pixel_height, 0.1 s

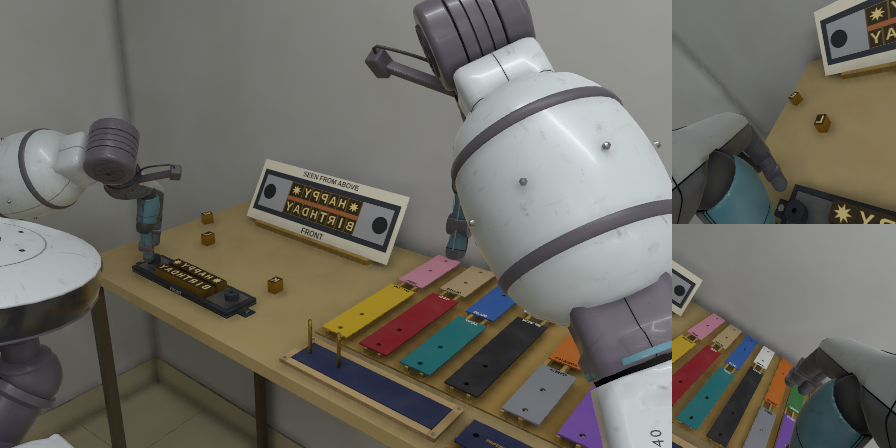R 176 275 670, 0 100 0, 64 0 77, 119, tips 21 -14 152, 30 130 154, 6 130 155. L -351 507 1125, -1 100 3, 9 3 -100, 26, tips 22 -24 153, 23 -87 155, 9 -54 92. Base. Camera 562, 0 38 92, 100 -1 0

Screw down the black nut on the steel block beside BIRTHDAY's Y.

R488224287 L150243055500500500493t500495500i500503500m500500500 B500500500
